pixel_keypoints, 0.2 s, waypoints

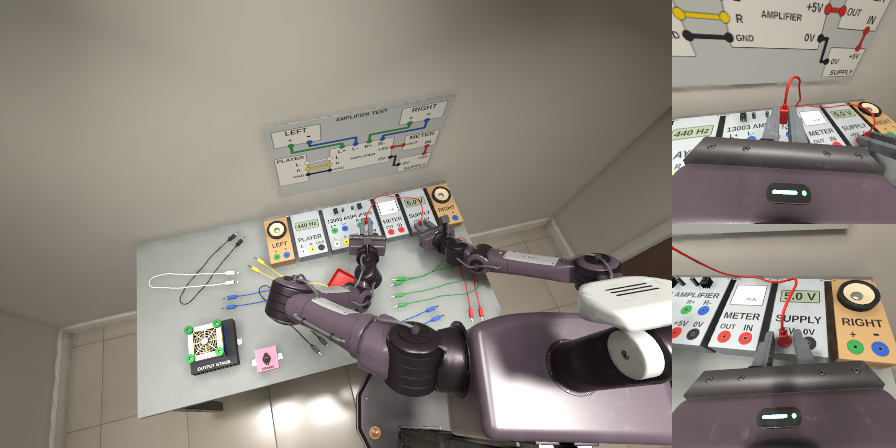R 302 3 1343, -32 -41 85, 92 -35 18, 27. L 98 -6 1240, 2 -75 66, 100 2 0, 11. Base. Camera 2067, 0 -45 -89

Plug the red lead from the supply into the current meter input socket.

R603523499578504499590497499 L530540501531496501526496501 B500501500
